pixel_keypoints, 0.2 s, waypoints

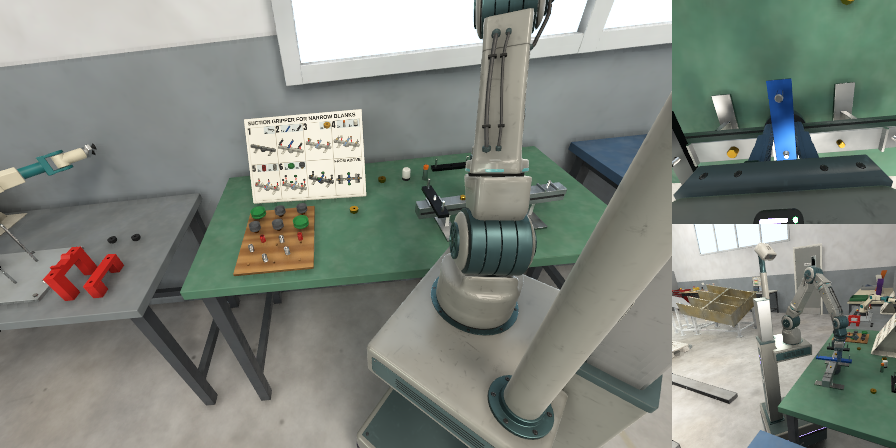R 454 -122 943, 10 77 63, 99 -13 1, 29. Base. Camera 1451, -9 -77 -63

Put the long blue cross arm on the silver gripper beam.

R657385504644441504651439503
